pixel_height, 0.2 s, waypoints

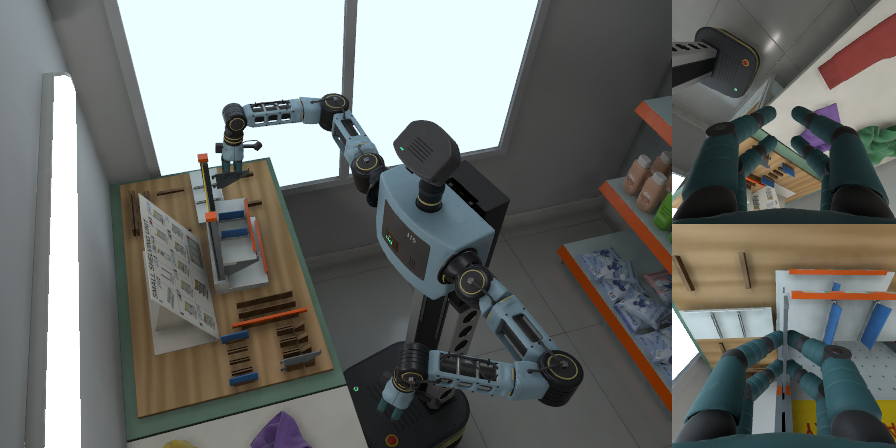R -312 1345 1477, -15 99 -5, 25 -1 -97, 0, tips 18 -5 131, 19 7 131, -19 7 130, -19 -6 131. L 163 1360 683, -11 99 6, -48 0 -88, 15, tips 19 15 131, 19 -16 131, -19 -15 131, -19 16 131. Base. Camera 1611, 2 73 68, 100 -2 0

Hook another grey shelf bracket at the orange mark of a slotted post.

R229173267499500499500t500519489i500468478m500472482r500528481 L391405251500500500501t500500499i500500499m500499500r500500500
